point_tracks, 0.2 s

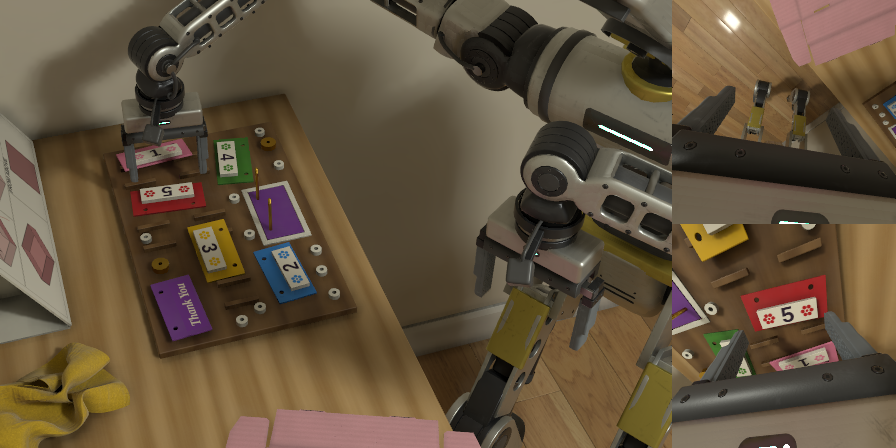R -253 -84 1688, -2 72 69, -98 13 -17, 92. L 210 93 1210, -1 73 68, -77 -44 46, 110. Base. Camera 1159, 1 -73 -68
0: (160.4, 103.9, 1.605)
1: (204.2, 162.4, 1.697)
2: (129.8, 171.7, 1.678)
10: (545.0, 227.8, 1.128)
11: (479.2, 280.8, 1.240)
12: (581.9, 338.0, 1.181)
base: (0.000, 0.000, 0.000)

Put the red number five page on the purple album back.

0: (159.8, 104.9, 1.604)
1: (203.5, 163.3, 1.698)
2: (129.1, 172.7, 1.678)
10: (545.0, 227.8, 1.128)
11: (479.3, 280.8, 1.240)
12: (581.9, 337.9, 1.181)
